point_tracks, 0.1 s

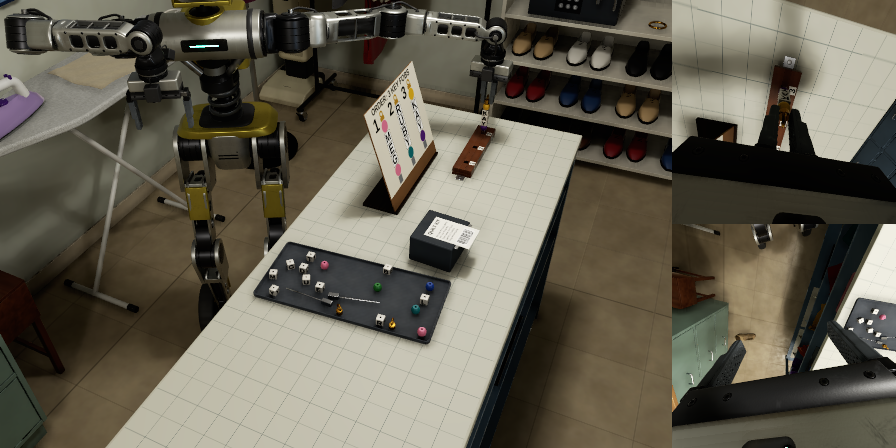R -400 -237 1521, 4 77 64, 100 -3 -2, 110. L 449 -371 1927, 4 77 64, 89 26 -37, 14. Base. Camera 1113, -4 -77 -64
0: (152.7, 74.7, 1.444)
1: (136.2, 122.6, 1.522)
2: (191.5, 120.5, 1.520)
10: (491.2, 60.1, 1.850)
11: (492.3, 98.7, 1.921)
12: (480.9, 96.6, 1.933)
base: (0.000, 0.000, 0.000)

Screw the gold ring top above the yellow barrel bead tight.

10: (491.2, 60.1, 1.850)
11: (491.1, 99.0, 1.920)
12: (482.1, 96.3, 1.934)
